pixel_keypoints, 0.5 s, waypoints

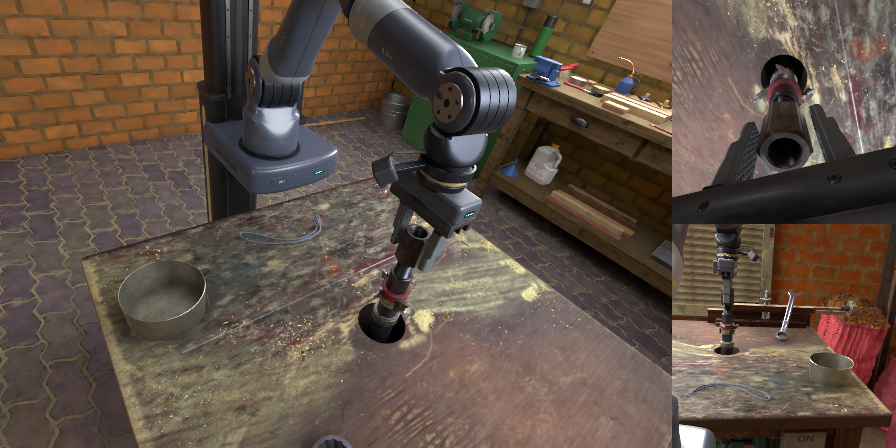R 112 36 540, -16 76 63, -56 -59 58, 50. Camera 529, 16 -76 -62

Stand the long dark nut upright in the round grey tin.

R601436501573560488575514514
